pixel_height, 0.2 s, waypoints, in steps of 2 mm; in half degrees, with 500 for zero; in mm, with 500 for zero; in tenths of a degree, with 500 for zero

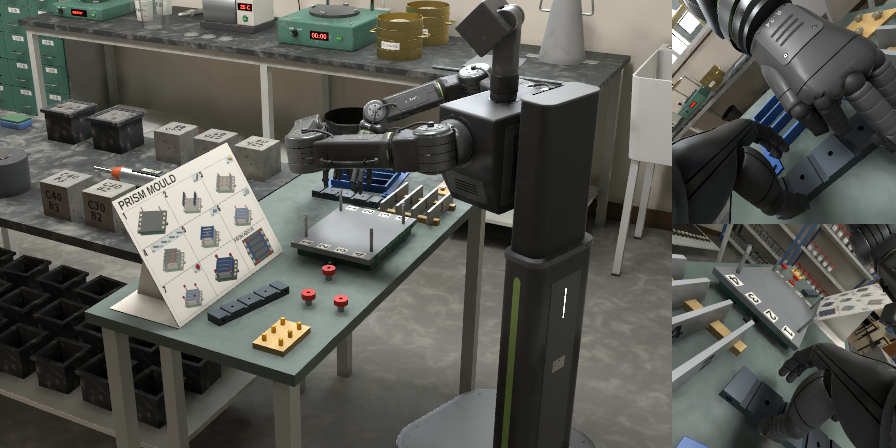R 68 964 2398, 0 100 0, -46 0 -89, 52, tips 13 7 105, 20 72 105, 5 72 105, -8 34 56, -17 33 50. L -20 963 2443, 0 100 0, -46 0 -89, 52, tips 13 -7 105, 20 -72 105, 5 -72 105, -8 -34 55, -18 -33 50. Base. Camera 1815, 0 41 91, 100 1 0

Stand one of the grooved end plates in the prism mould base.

R362194413500499499494t500504500i500497500m500496500r500500499l500500500 L331188412500499500494t500496500i500503500m500504500r500500501l500499500 B500500500
